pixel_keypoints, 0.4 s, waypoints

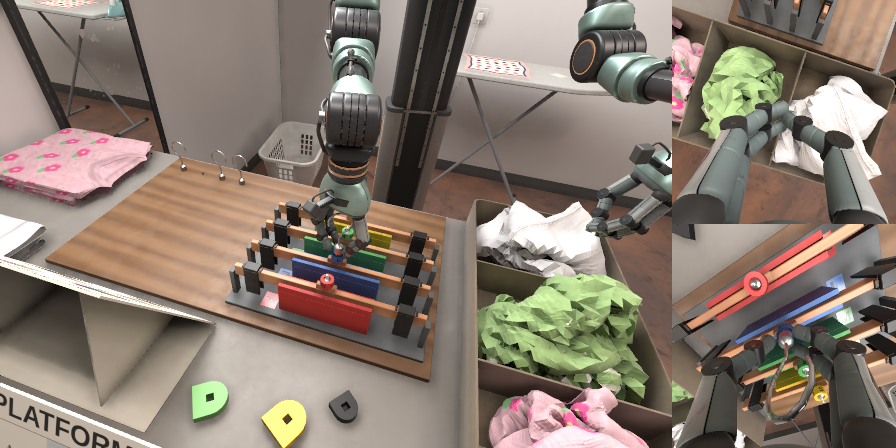R 7 38 626, -7 76 64, -75 -47 47, 18, tips 0 -18 145, 12 17 146, -12 17 147. L 437 3 584, -48 67 57, 3 -64 77, 0, tips 0 6 144, 12 -3 146, -12 -3 146. Base. Camera 1397, 6 -76 -64

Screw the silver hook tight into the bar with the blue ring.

R509446501515527523491531481t500500500i500501500m500500500 L834420500757496500763507500t500500500i500501500m500501500 B500500500
